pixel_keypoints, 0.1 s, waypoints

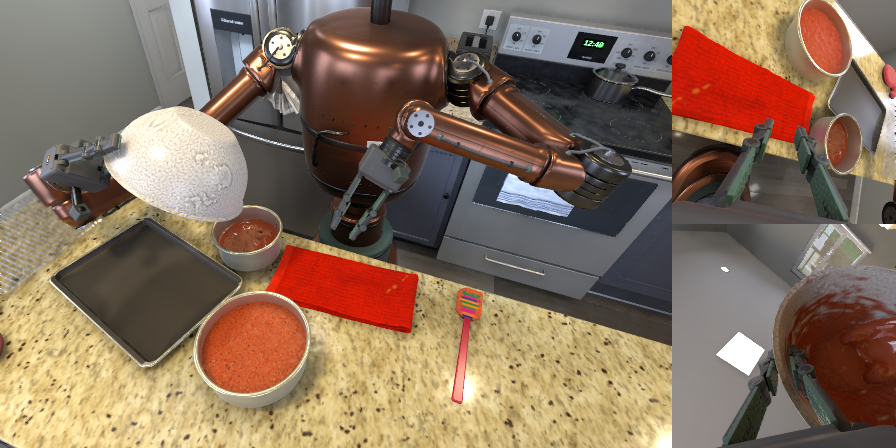R -355 -126 606, 83 -15 -54, 56 21 80, 18. L 25 2 827, -50 80 34, -86 -49 -14, 37. Camera 712, 4 -72 -70

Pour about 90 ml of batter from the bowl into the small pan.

R253397487284366504296375482 L538433500500492501520508499
